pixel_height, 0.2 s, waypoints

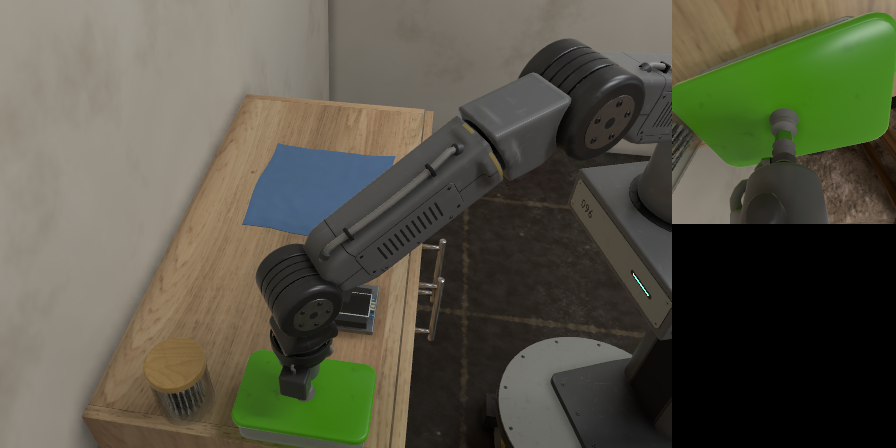R -41 671 397, -1 100 -1, 97 0 -26, 0. Base. Camera 720, 0 69 72, 100 0 0

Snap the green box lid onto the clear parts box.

R305398034500500499500 B500500500
